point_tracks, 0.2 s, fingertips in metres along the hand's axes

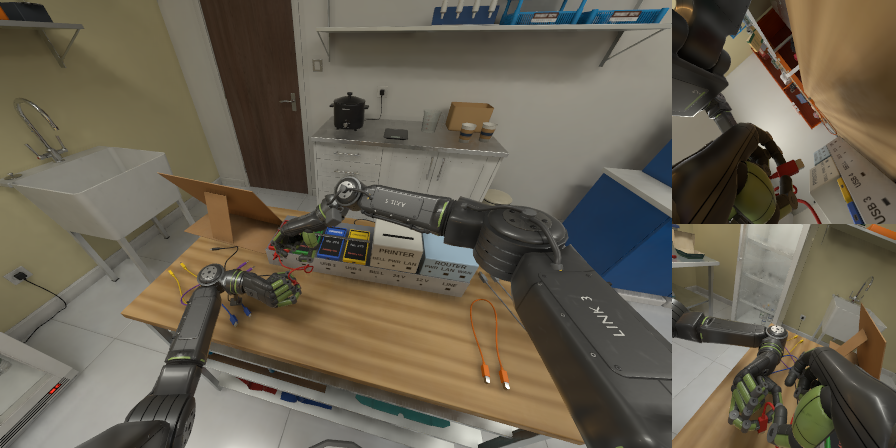R -108 89 559, -21 90 37, -96 -26 8, 15, tips 17 26 106, 17 68 108, 6 43 74, -10 40 66, -21 39 58. L -100 156 611, 86 -30 41, -51 -55 67, 4, tips 18 -33 106, 19 -59 108, 7 -45 63, -10 -42 56, -22 -42 51. Base. Head 4 39. Camera 628, 0 -78 -63
0: (299.1, 214.7, 0.515)
1: (298.6, 260.7, 0.558)
2: (285.3, 257.0, 0.561)
3 thumb: (0.017, 0.026, 0.106)
4 index: (0.017, 0.068, 0.108)
5 middle: (0.006, 0.043, 0.074)
6 ring: (-0.010, 0.040, 0.066)
7 little: (-0.021, 0.039, 0.058)
10: (253.7, 299.7, 0.562)
11: (296.5, 277.2, 0.619)
12: (299.9, 283.5, 0.603)
13 thumb: (0.018, -0.033, 0.106)
14 index: (0.019, -0.059, 0.108)
15 middle: (0.007, -0.045, 0.063)
16 ring: (-0.010, -0.042, 0.056)
17 little: (-0.022, -0.042, 0.051)
base: (0.000, 0.000, 0.000)
head: (0.067, 0.680)

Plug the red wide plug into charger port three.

0: (299.9, 208.6, 0.508)
1: (299.2, 255.6, 0.551)
2: (286.0, 251.9, 0.554)
7 little: (-0.021, 0.040, 0.058)
10: (253.7, 299.7, 0.562)
11: (296.7, 277.7, 0.617)
12: (299.6, 283.0, 0.604)
13 thumb: (0.018, -0.039, 0.103)
14 index: (0.020, -0.051, 0.104)
15 middle: (0.007, -0.044, 0.063)
16 ring: (-0.010, -0.042, 0.057)
17 little: (-0.021, -0.042, 0.051)
